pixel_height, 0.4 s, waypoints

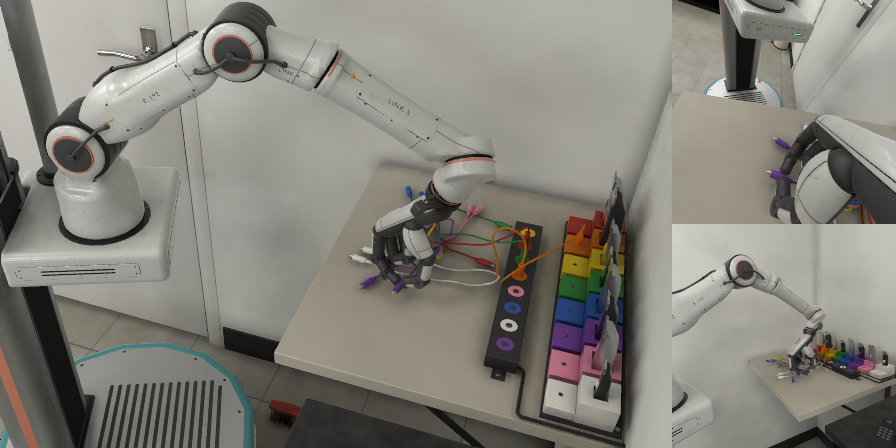R 146 894 981, 8 95 -30, -69 27 67, 0, tips 24 52 154, 27 79 156, 9 63 89, -14 61 79, -31 60 72. Base. Camera 919, 1 61 79, 100 -2 0

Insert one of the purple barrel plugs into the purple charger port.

R406288027514557487500t503515493i503486493m500500500r500500500l501499501
